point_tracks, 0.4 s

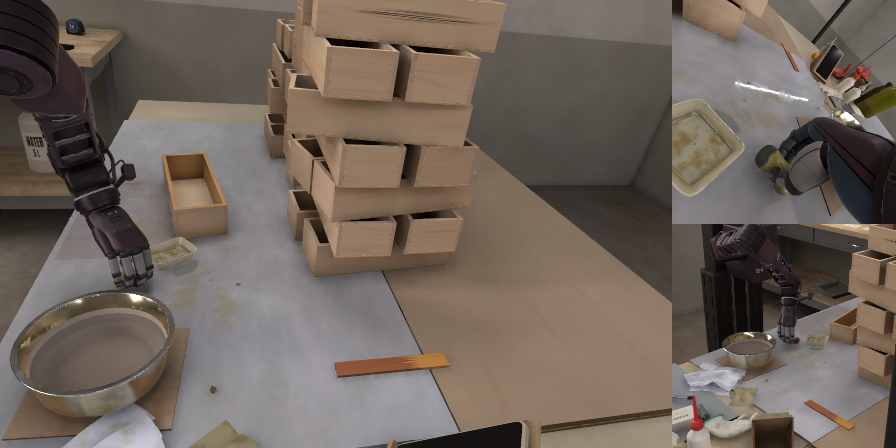R -331 81 754, -14 84 53, 80 41 -43, 13, tips 14 28 103, 18 54 105, 3 55 104, -11 52 102, -23 53 92. Camera 512, 10 -86 -50
0: (125.8, 210.0, 0.691)
1: (126.6, 268.1, 0.761)
2: (139.0, 277.3, 0.747)
3: (0.014, 0.028, 0.103)
4: (0.018, 0.054, 0.105)
5: (0.003, 0.055, 0.104)
6: (-0.011, 0.052, 0.102)
7: (-0.023, 0.053, 0.092)

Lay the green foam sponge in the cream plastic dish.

0: (170.6, 197.0, 0.720)
1: (168.7, 256.0, 0.786)
2: (177.2, 260.8, 0.779)
3: (0.014, 0.033, 0.102)
4: (0.018, 0.051, 0.105)
5: (0.003, 0.052, 0.104)
6: (-0.011, 0.050, 0.102)
7: (-0.023, 0.051, 0.092)
